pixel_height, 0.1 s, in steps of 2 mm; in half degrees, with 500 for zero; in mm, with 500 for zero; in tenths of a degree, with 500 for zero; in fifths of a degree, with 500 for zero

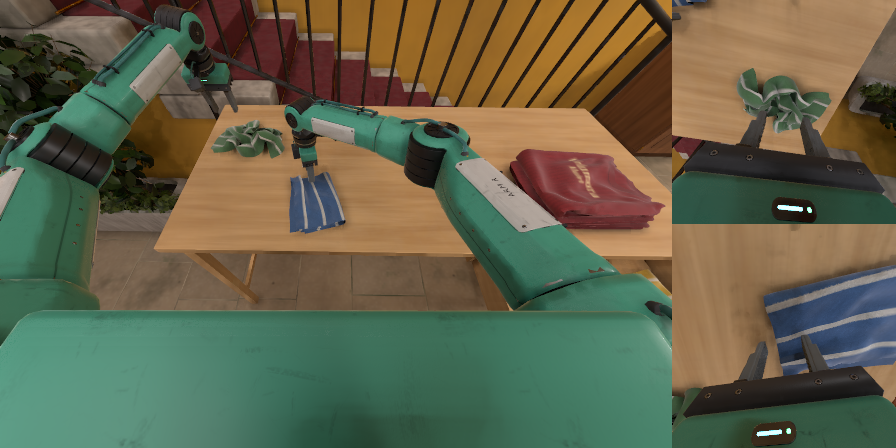R -89 560 564, 1 100 -5, 23 -5 -97, 50. L -343 393 676, 0 98 21, -100 0 0, 50. Base. Head 0 57. Camera 1416, 0 84 53, 100 0 0

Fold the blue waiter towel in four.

R309174422500500500500 L224106512 B500500500 E500500
